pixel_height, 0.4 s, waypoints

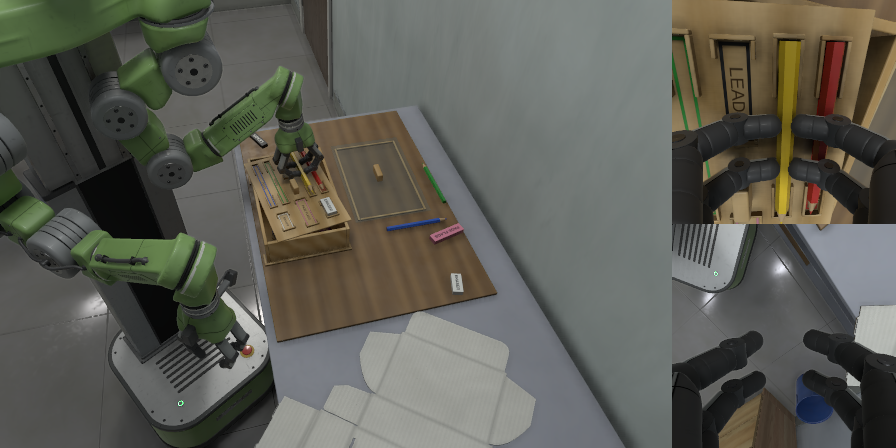R -215 827 437, 0 100 0, 92 0 -39, 30, tips 18 -23 147, 18 23 146, -18 23 146, -18 -24 146. L -93 870 965, 8 100 3, 92 -9 39, 6, tips 19 12 130, 18 -10 130, -18 -10 130, -18 11 131. Base. Camera 964, 0 74 67, 100 0 0

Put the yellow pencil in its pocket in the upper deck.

R217348137500500500501t500500500i500500500m500500500r500500500 L299172087500500500494t500496498i500507496m500508496r500491495 B500500500
